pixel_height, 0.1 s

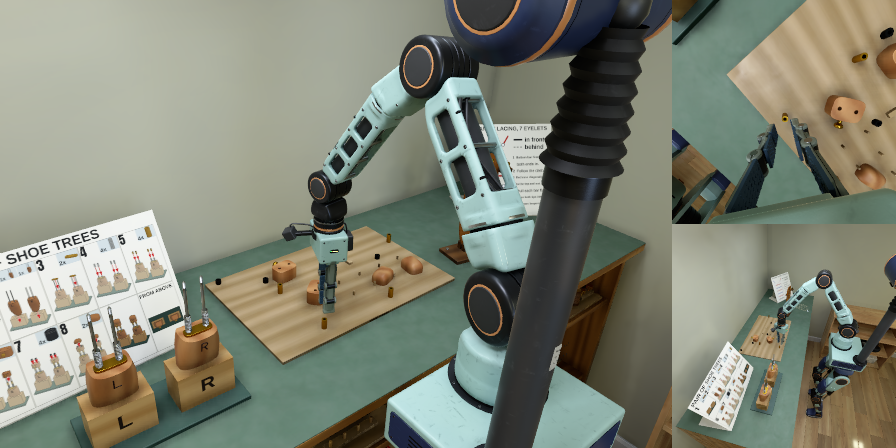R 1 722 1003, 0 100 -1, -27 1 96, 26. Base. Camera 811, 1 47 88, 100 -3 0

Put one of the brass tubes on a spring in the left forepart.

R325300085 B500500500
